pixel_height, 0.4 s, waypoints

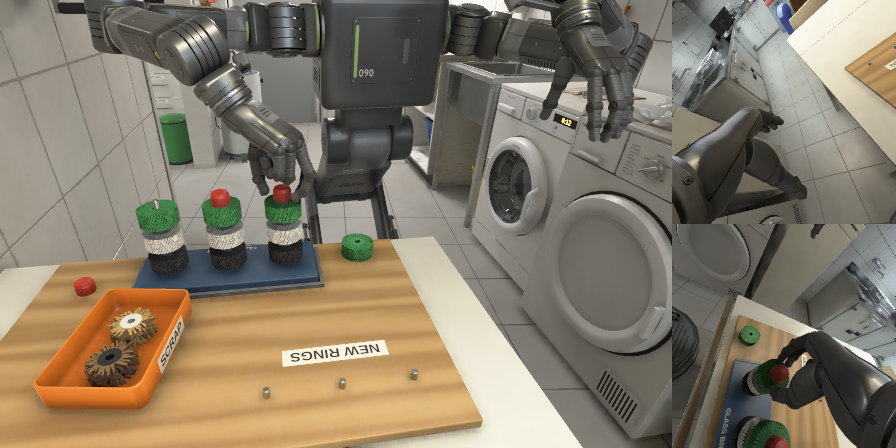R -84 254 554, -1 100 0, 98 1 -22, 38, tips 15 20 125, 24 74 126, 6 73 125, -10 40 66, -21 40 59. L 371 162 614, 0 100 0, -20 0 98, 96, tips 15 12 123, 21 -106 124, 4 -106 125, -13 -107 122, -28 -104 102. Base. Camera 421, 0 49 87, 100 -1 0

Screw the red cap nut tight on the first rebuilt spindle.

R281188168501395500501t500499500i500500500m500500500r500500499l500499501 L569122259 B500500500
